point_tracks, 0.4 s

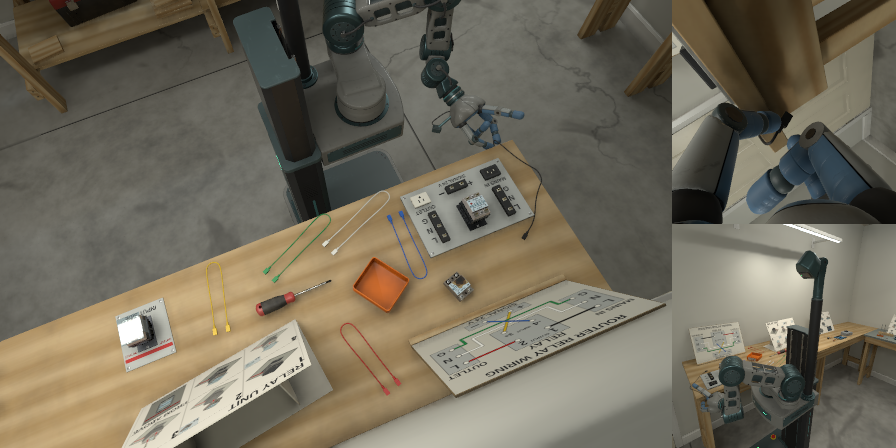R 454 -238 1313, 64 77 1, 67 -57 47, 17, tips 0 -18 157, -24 0 99, 0 18 158, -126 0 136. Base. Camera 1996, -7 -38 -92
0: (464.8, 109.6, 1.312)
1: (488.1, 144.3, 1.304)
2: (494.5, 138.2, 1.322)
3: (0.000, -0.018, 0.157)
4: (-0.024, 0.000, 0.099)
5: (0.000, 0.018, 0.158)
6: (-0.126, 0.000, 0.136)
base: (0.000, 0.000, 0.000)

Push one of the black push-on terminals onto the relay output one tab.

0: (466.1, 109.6, 1.314)
1: (488.2, 145.4, 1.303)
2: (496.8, 137.2, 1.326)
3: (0.000, -0.031, 0.163)
6: (-0.126, 0.000, 0.135)
base: (0.000, 0.000, -0.001)
